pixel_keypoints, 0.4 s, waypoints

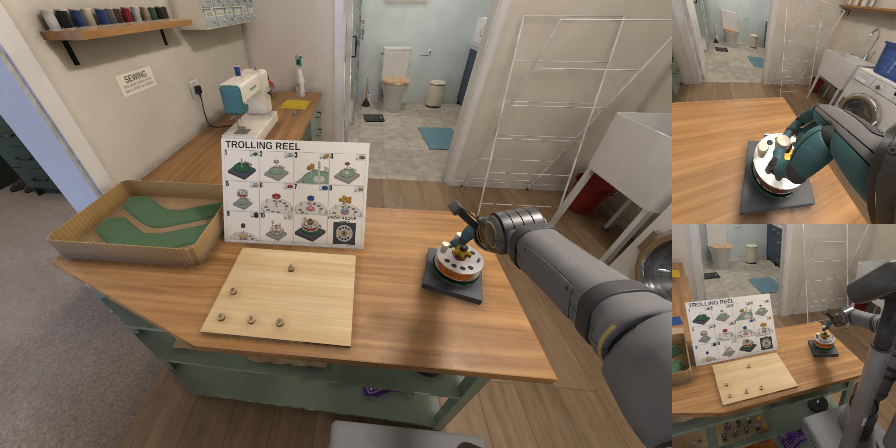R 276 35 607, -33 42 85, 77 -41 50, 6, tips 15 26 90, 15 51 91, 6 38 53. Base. Camera 566, 0 -77 -64

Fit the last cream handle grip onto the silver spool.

R692506526643537531648533523t501511495i502489495m500500500 B500500500
